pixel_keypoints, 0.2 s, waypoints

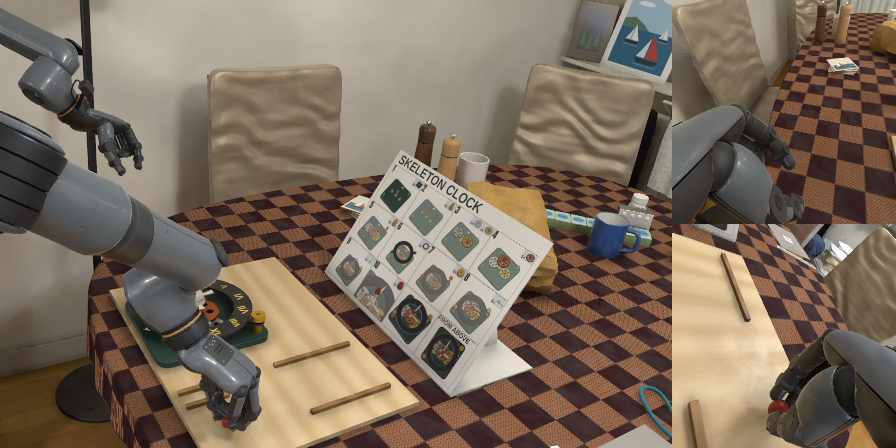R -152 271 979, -11 89 44, 95 22 -21, 10, tips 16 32 124, 25 58 126, 6 59 124, -13 42 58. L -426 -119 1401, 36 92 14, -38 28 -88, 13, tips 16 -26 123, 25 -67 125, 6 -43 74, -13 -40 67. Base. Camera 736, 11 -89 -44

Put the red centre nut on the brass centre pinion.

R392653523382752519395755524t501508498i500494498m500498499r500500500 L269329500286415498298409502t500500500i499500500m500500500r500500500 B500500500
